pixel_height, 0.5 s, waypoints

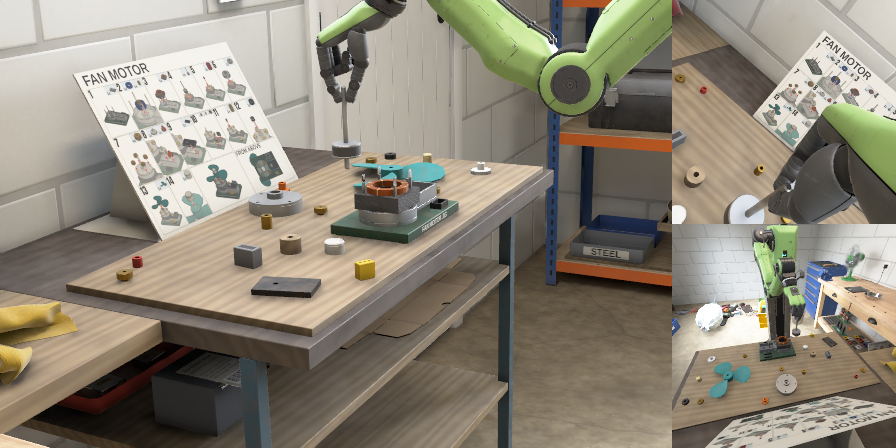R 2 253 1510, 0 100 0, -94 0 34, 0, tips 15 38 124, 16 55 126, 6 45 64, -10 42 56. Base. Camera 491, -1 29 96, 100 4 0

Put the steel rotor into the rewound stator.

R383097221500523499500t503514495i502487495m500500500r500500500 B500500500
